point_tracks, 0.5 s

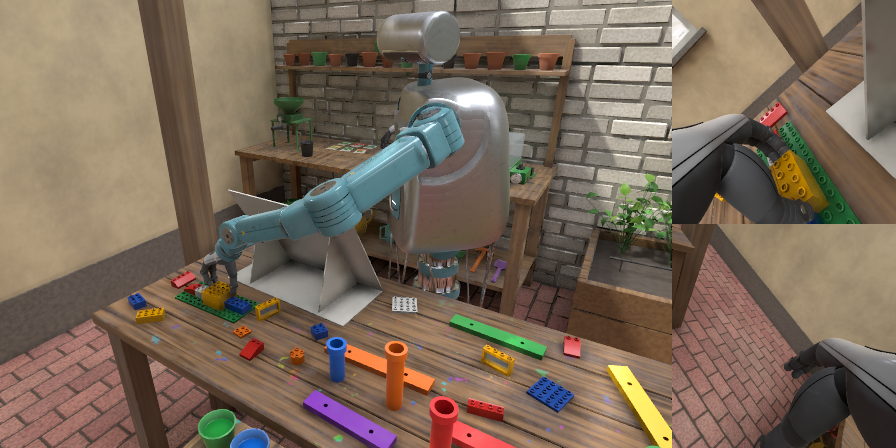R 254 -309 1806, 2 92 40, -95 -11 30, 96, tips 15 -12 123, 21 106 124, 4 106 125. L -303 167 1162, 3 91 42, 85 21 -49, 57, tips 15 -11 124, 24 -83 125, 7 -83 125. Base. Camera 654, -2 -92 -40
0: (397.1, 119.7, 1.758)
1: (410.0, 149.7, 1.788)
2: (382.4, 148.0, 1.823)
3: (0.015, -0.012, 0.123)
4: (0.021, 0.106, 0.124)
5: (0.004, 0.106, 0.125)
10: (215.7, 245.9, 1.111)
11: (232.6, 289.5, 1.143)
12: (212.0, 281.6, 1.181)
13: (0.015, -0.011, 0.124)
14: (0.024, -0.083, 0.125)
15: (0.007, -0.083, 0.125)
base: (0.000, 0.000, 0.000)

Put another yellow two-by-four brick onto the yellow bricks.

0: (396.7, 119.6, 1.758)
1: (409.6, 149.6, 1.788)
2: (382.0, 148.0, 1.823)
10: (216.8, 246.6, 1.113)
11: (231.4, 289.7, 1.146)
12: (214.8, 283.5, 1.177)
13: (0.019, -0.053, 0.112)
14: (0.022, -0.062, 0.122)
15: (0.006, -0.062, 0.120)
